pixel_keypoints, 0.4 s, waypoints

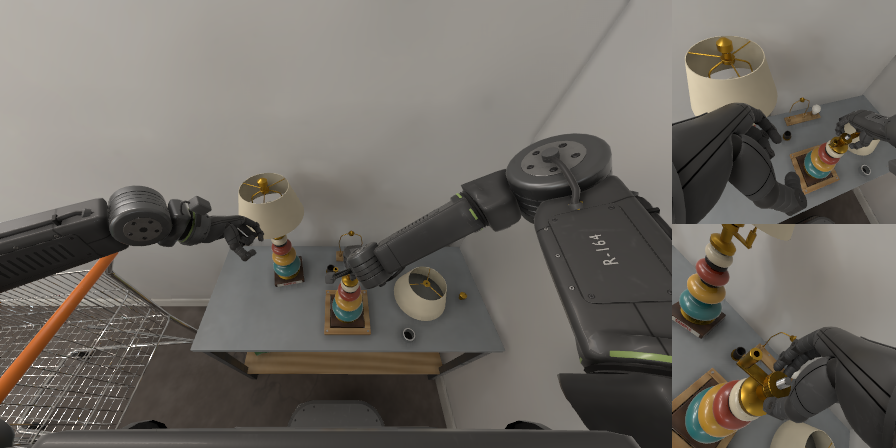R 40 128 621, 0 68 73, -13 -73 67, 29, tips 11 17 105, 20 59 106, 5 59 106, -8 33 55, -18 33 50. L -161 51 472, 64 67 37, -3 50 -87, 23, tips 13 -15 91, 14 -64 91, 5 -37 63, -8 -33 55, -18 -33 50. Base. Head 0 48. Camera 857, 0 -67 -74

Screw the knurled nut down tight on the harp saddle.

R517527497516573512512560487t501507500i499495500m500493499r500500501l500500500 L377475500420545494428525505t500500500m500500500r500500500l500500500 B500500500
